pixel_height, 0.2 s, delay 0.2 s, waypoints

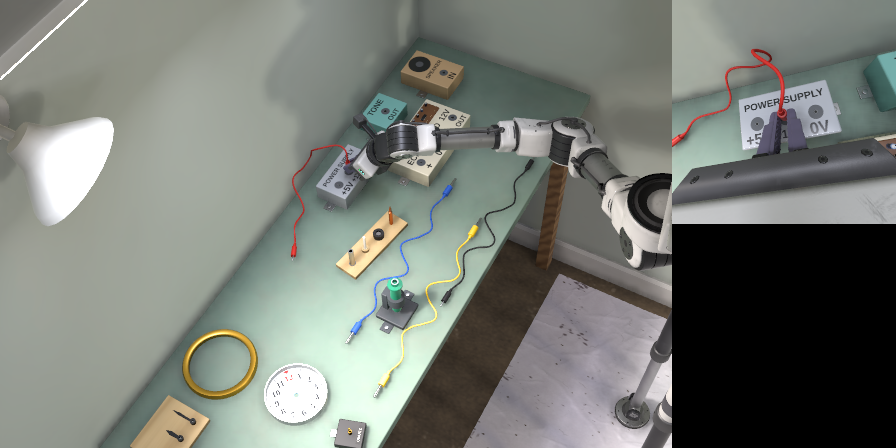R -121 1595 1327, -56 75 36, 54 -1 84, 10. Base. Camera 1669, -8 81 59, 100 10 0

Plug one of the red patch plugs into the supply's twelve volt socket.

R351166071499500499490 B500500500
